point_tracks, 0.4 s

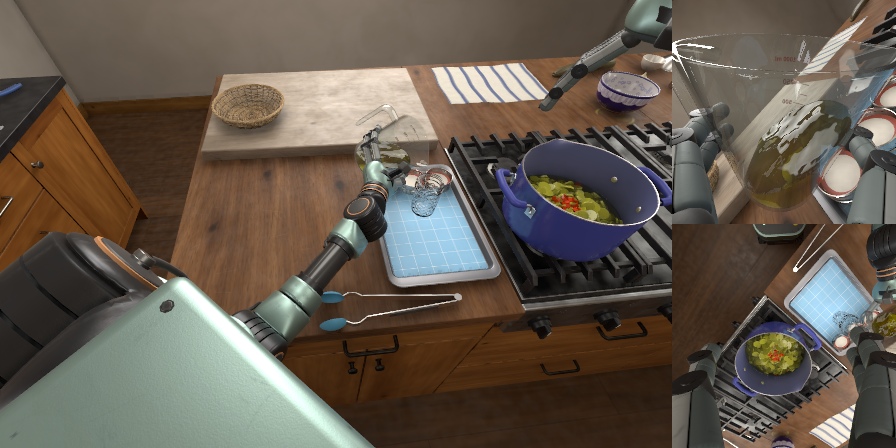R 350 -137 418, 0 64 77, -78 -48 40, 126, tips 0 -75 146, 12 74 147, -12 74 147. L 129 -174 803, 30 -70 64, 65 65 40, 108, tips 0 63 146, 12 -62 147, -12 -61 147. Camera 644, 0 -64 -77
0: (689.7, 5.6, 0.326)
1: (681.4, 136.0, 0.389)
2: (551.5, 95.8, 0.448)
3: (0.000, -0.075, 0.146)
4: (0.012, 0.074, 0.147)
5: (-0.012, 0.074, 0.147)
10: (377.4, 182.1, 0.726)
11: (403.1, 169.8, 0.828)
12: (372.4, 131.2, 0.777)
13: (0.000, 0.063, 0.146)
14: (0.012, -0.062, 0.147)
15: (-0.012, -0.061, 0.147)

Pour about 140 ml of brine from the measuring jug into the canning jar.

0: (690.6, 5.6, 0.325)
1: (681.9, 136.2, 0.388)
2: (551.9, 95.8, 0.447)
10: (377.4, 181.9, 0.724)
11: (401.4, 167.4, 0.824)
12: (374.4, 133.3, 0.779)
13: (0.000, 0.036, 0.148)
14: (0.012, -0.041, 0.149)
15: (-0.012, -0.041, 0.148)
